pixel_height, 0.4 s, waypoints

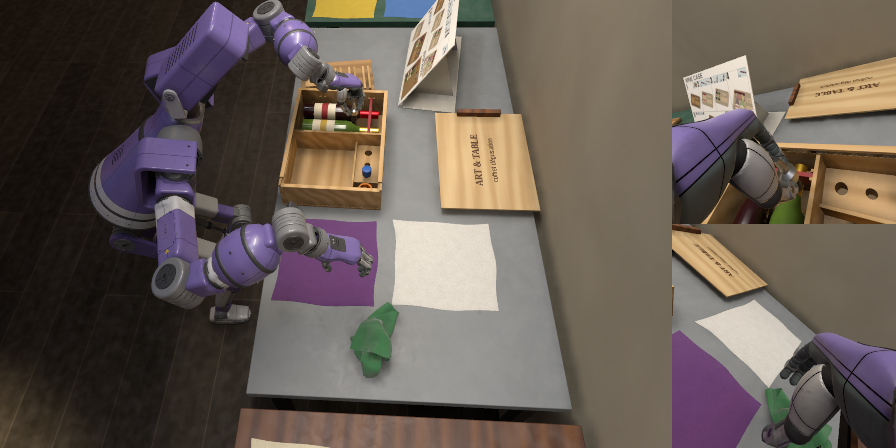R -24 1019 573, 0 100 0, 99 0 10, 60, tips 15 9 124, 21 84 125, 4 84 125, -12 85 122. L 7 1026 1101, 14 98 -12, -86 7 -50, 9, tips 15 -31 124, 15 -64 125, 7 -45 63, -10 -42 56. Base. Camera 1202, -4 83 56, 100 4 0

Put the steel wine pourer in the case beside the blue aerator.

R344265183500500500501t500500500i500499500m500500500r500499500 L362126174500500499491t501486496i502513496m500501501r500501501 B500500500
